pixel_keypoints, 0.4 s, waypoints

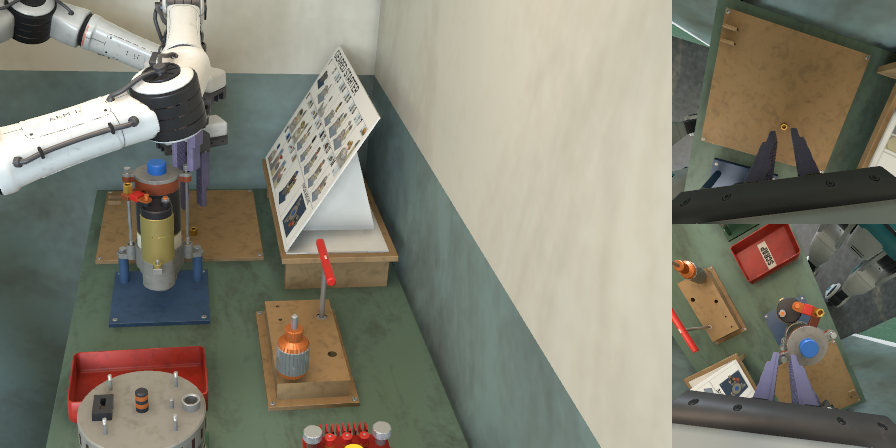R -253 -107 1431, -7 88 47, -90 -25 35, 19. L -284 -46 1685, -7 88 47, 82 -22 52, 26. Base. Camera 846, 7 -88 -47

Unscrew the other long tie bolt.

R343282491351391487339379495 L356381500367461500347467500 B500500500
